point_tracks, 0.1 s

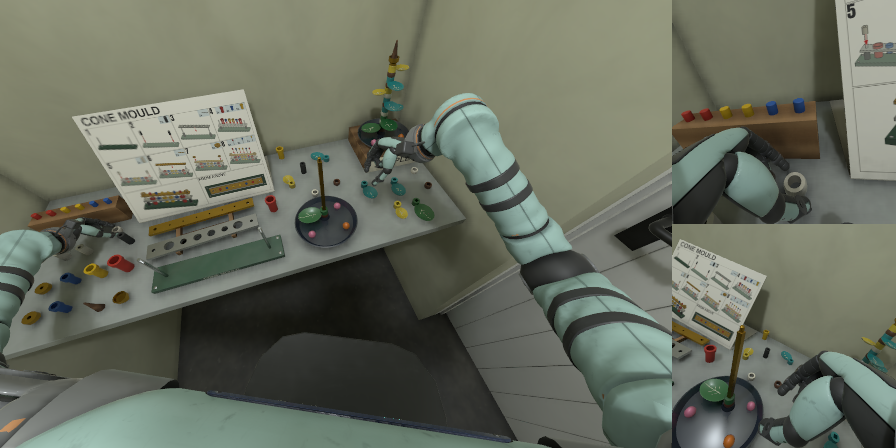R 80 -111 501, -39 62 68, -31 -79 54, 19, tips 13 18 105, 13 61 105, 5 37 62. L -664 17 667, 36 13 92, 76 54 -37, 22, tips 13 -16 105, 12 -63 106, 5 -36 62. Base. Camera 572, -1 -56 -83
0: (402.4, 124.0, 0.419)
1: (374.1, 179.4, 0.490)
2: (367.2, 167.8, 0.511)
3: (0.013, 0.018, 0.105)
4: (0.013, 0.061, 0.105)
5: (0.005, 0.037, 0.062)
10: (50.3, 223.4, 0.556)
11: (114.8, 232.6, 0.660)
12: (109.3, 224.9, 0.675)
13: (0.013, -0.016, 0.105)
14: (0.012, -0.063, 0.106)
15: (0.005, -0.036, 0.062)
base: (0.000, 0.000, 0.000)

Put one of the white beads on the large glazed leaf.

0: (402.4, 124.1, 0.418)
1: (374.1, 179.4, 0.490)
2: (367.2, 167.8, 0.511)
3: (0.013, 0.017, 0.105)
10: (51.7, 223.9, 0.559)
11: (115.7, 233.1, 0.662)
12: (110.3, 225.5, 0.677)
15: (0.005, -0.036, 0.061)
